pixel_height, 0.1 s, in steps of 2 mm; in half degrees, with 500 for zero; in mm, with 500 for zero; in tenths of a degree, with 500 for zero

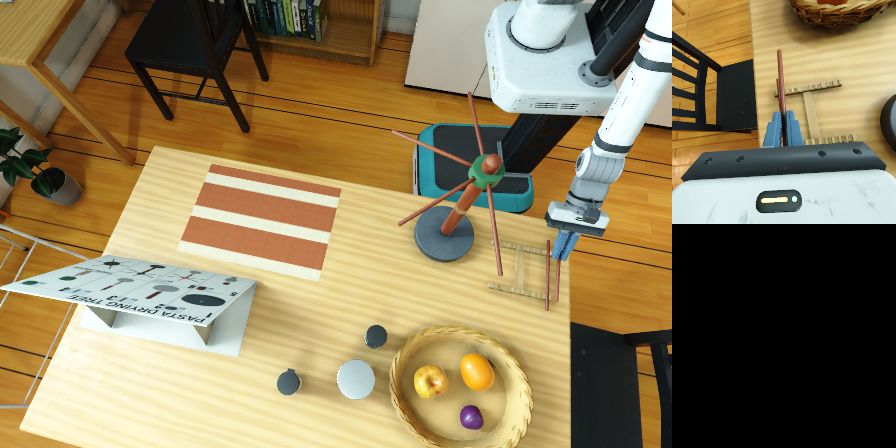R 516 861 271, -9 78 -62, -96 11 27, 7. Base. Camera 1719, -2 93 38, 100 2 0

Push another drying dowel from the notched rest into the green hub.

R575242457497508487493
